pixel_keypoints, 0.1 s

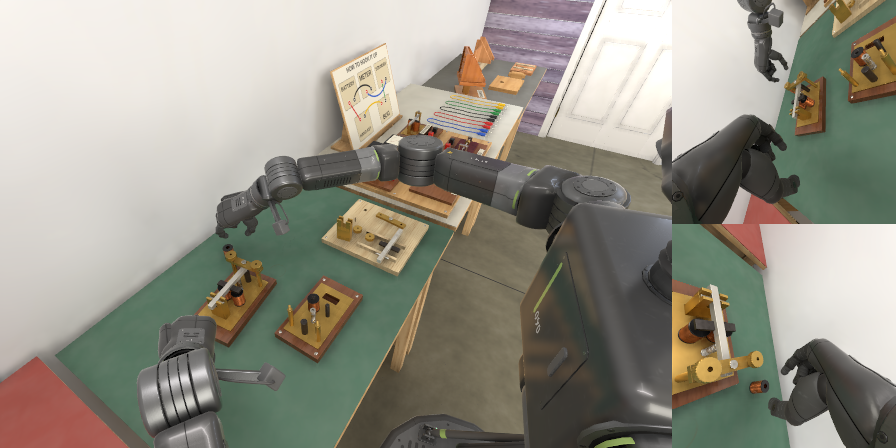R -243 23 857, -19 48 86, -95 11 -28, 23, tips 15 20 124, 15 73 126, 6 44 74, -10 41 66, -21 39 59. L -227 224 576, -33 65 69, 15 75 -64, 25, tips 15 -19 124, 15 -74 125, 6 -44 75, -10 -40 66, -21 -39 60. Base. Camera 713, 0 -75 -66

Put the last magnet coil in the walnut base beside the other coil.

R387479546398513540384514544t500500500i500500500m500500500r500500499l500500500 L366653500360724497363680503t500500500i500500500m500500499r500500500l500500500 B500500500
